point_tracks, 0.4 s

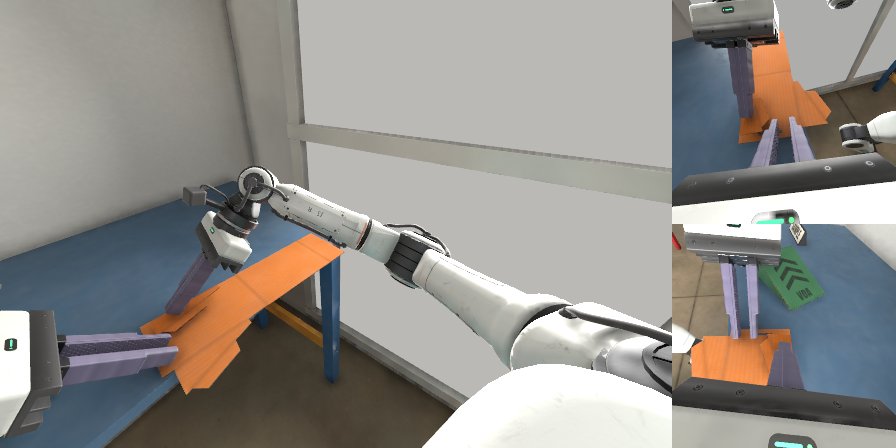R -283 144 428, -57 82 0, -60 -42 68, 0. L -260 188 363, 49 31 82, 74 36 -57, 20. Base. Camera 1187, 0 -85 -52
0: (214.0, 249.0, 0.428)
1: (176.0, 308.5, 0.422)
2: (174.3, 301.2, 0.435)
10: (43.5, 360.9, 0.265)
11: (165.7, 357.4, 0.352)
12: (157.0, 340.0, 0.375)
base: (0.000, 0.000, 0.000)

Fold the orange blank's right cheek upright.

0: (206.6, 231.8, 0.432)
1: (169.5, 290.9, 0.425)
2: (167.9, 284.3, 0.438)
10: (51.9, 364.3, 0.272)
11: (168.9, 362.4, 0.357)
12: (160.4, 344.9, 0.380)
